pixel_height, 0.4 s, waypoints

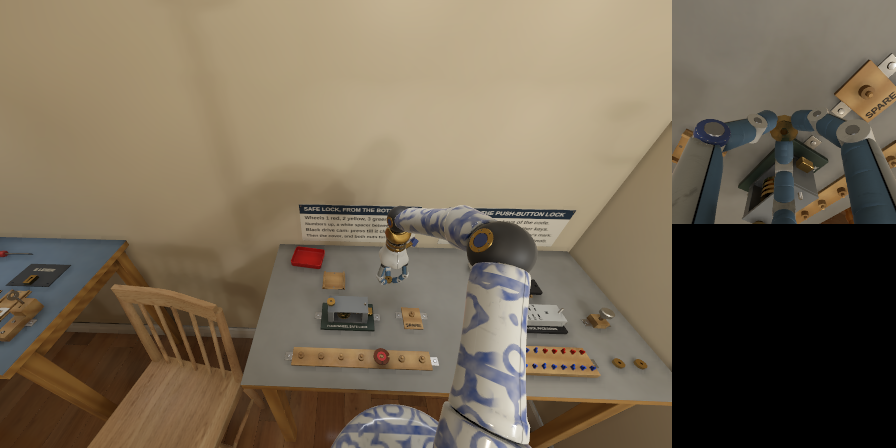R 178 716 580, 0 100 0, 10 0 -100, 18, tips 0 -16 146, 14 8 146, -17 10 146. Base. Camera 806, 0 64 77, 100 0 0

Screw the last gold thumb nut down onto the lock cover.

R383278120500500499485t500517491i481490488m524486485 B500500500
